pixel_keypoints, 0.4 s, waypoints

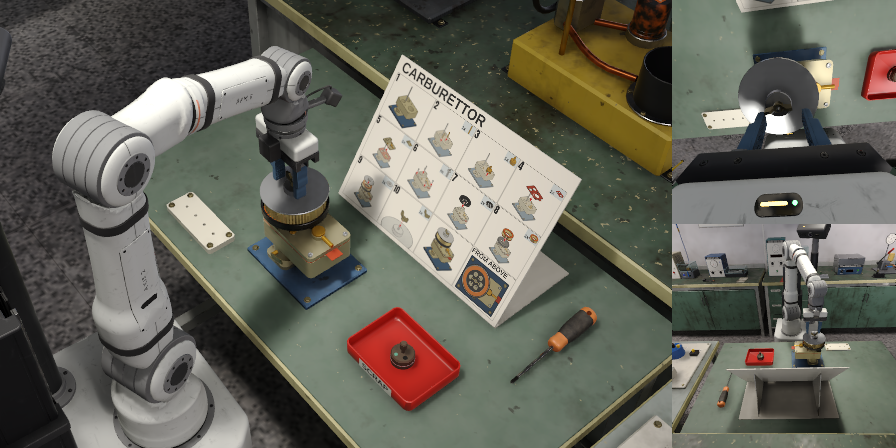R -78 -72 1562, 0 69 73, 62 57 -54, 48. Base. Camera 1292, 0 -68 -73

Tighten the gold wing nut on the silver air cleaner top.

R455346507437422499478432515 B500500500
